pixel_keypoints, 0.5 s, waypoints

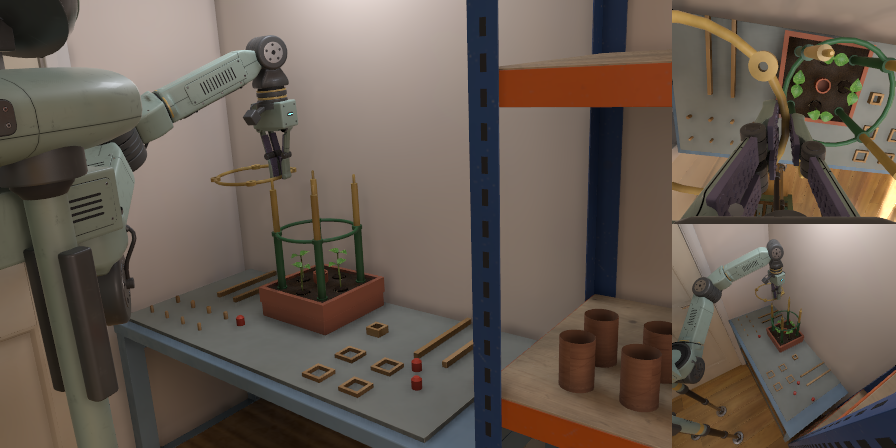R -116 -115 1372, 11 95 28, 82 7 -57, 9. Base. Camera 543, -7 -96 -25

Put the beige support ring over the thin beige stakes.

R474314452475402451484402453 B500500500
